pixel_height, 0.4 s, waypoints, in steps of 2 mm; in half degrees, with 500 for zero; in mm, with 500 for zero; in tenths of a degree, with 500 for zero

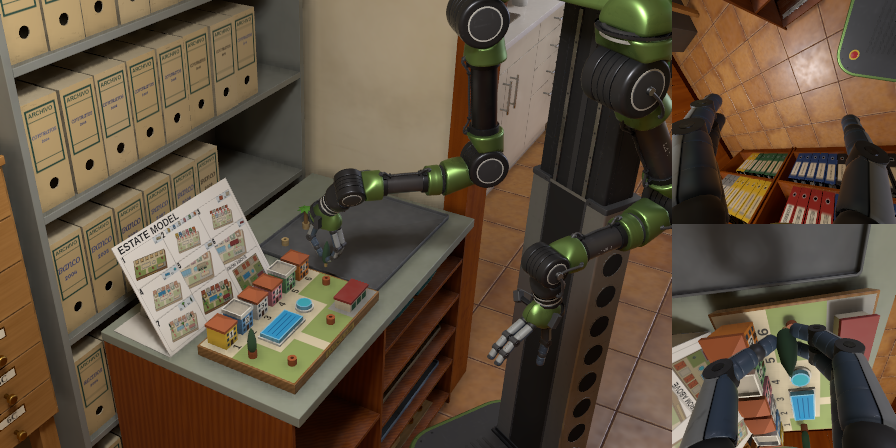R -23 1200 1822, -1 100 1, 84 1 -54, 13, tips 0 -15 144, 12 15 146, -12 16 146. L 402 1172 1371, -38 90 -22, 79 43 44, 126, tips 0 75 145, 12 -74 147, -12 -74 147. Base. Camera 2095, 0 52 85, 100 0 0

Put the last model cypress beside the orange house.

R324261441499494500487t500507497i500493498m500493498 L518357461 B500500500
